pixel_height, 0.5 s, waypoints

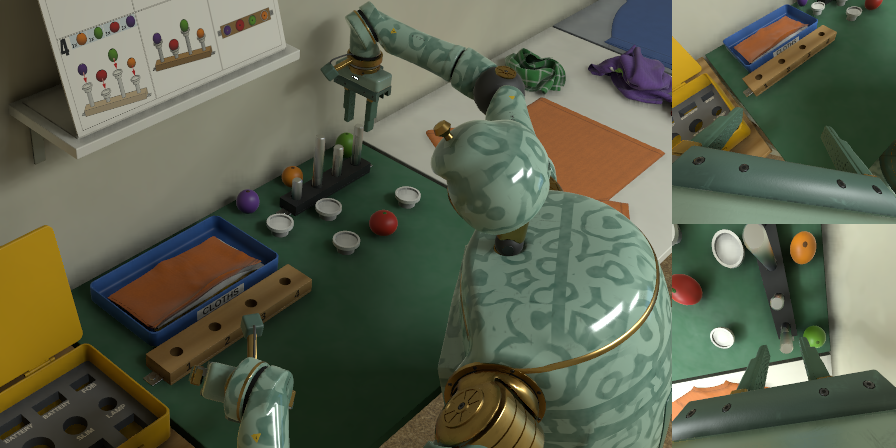R 122 1039 1722, 1 100 0, -75 1 66, 42. L -66 1038 977, -18 68 71, 97 26 -1, 110. Base. Camera 1172, 4 60 80, 100 -7 0

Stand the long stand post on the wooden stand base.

R358133097500501500493 L236383134500500500501 B500500500
